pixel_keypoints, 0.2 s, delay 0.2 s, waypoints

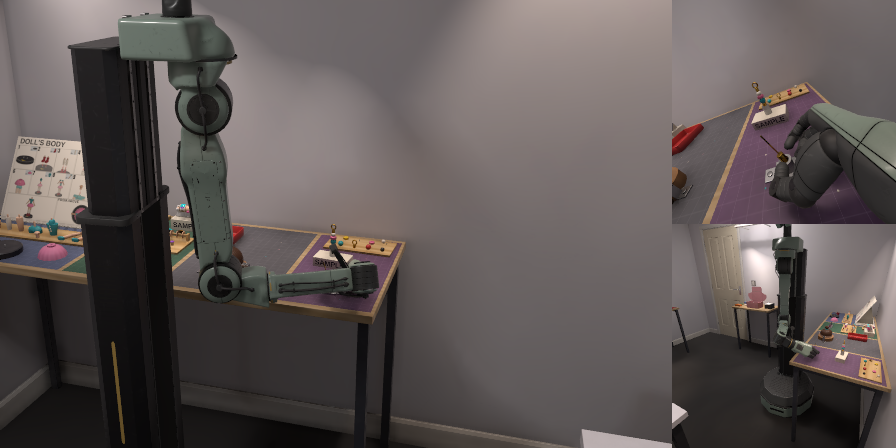R -21 161 1904, -67 35 65, 60 -26 76, 13, tips 22 33 128, 23 80 130, 8 52 89, -13 48 83. Base. Camera 1637, 2 -94 -35

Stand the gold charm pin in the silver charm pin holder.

R514548502487588498496581501t500499501i500500500m500500501r500500497 B500500499
